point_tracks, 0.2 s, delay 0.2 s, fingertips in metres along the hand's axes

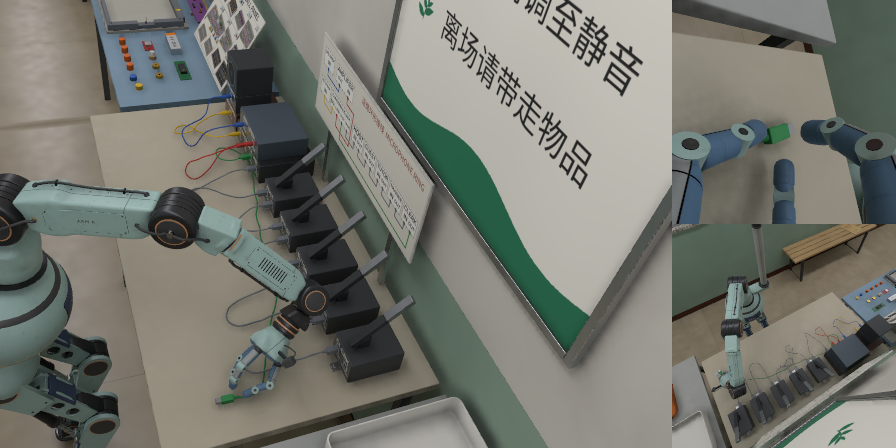R -217 360 1505, -63 77 -12, -77 -64 -8, 32, tips 0 -24 147, 20 12 146, -21 12 146. Base. Camera 1358, 13 -72 -69
0: (272.3, 341.5, 1.519)
1: (247.2, 391.2, 1.507)
2: (229.1, 376.8, 1.503)
3 thumb: (0.000, -0.024, 0.147)
4 index: (0.020, 0.012, 0.146)
5 middle: (-0.021, 0.012, 0.146)
base: (0.000, 0.000, 0.000)

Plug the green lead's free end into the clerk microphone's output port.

0: (271.9, 343.6, 1.516)
1: (245.7, 392.8, 1.505)
2: (227.8, 377.9, 1.502)
4 index: (0.021, 0.012, 0.146)
